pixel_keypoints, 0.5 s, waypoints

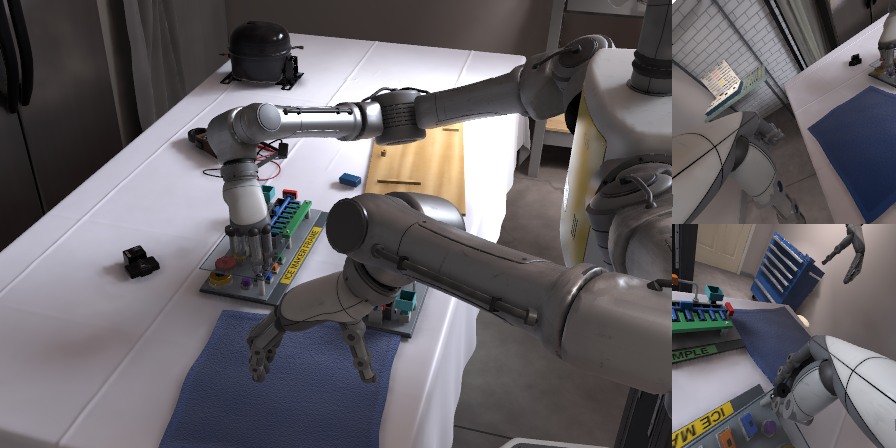R -136 65 1357, 2 85 52, 23 51 -83, 16, tips 16 33 134, 26 63 135, 7 66 135, -11 46 60. L -22 163 889, 1 84 54, 99 8 -13, 104, tips 9 10 133, 25 -112 135, 6 -113 135, -11 -113 131. Base. Camera 875, -1 -84 -54

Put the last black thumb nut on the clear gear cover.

R419470500423552496424561505t495513496i499496499m500493498r500499501 L477584500 B500500500
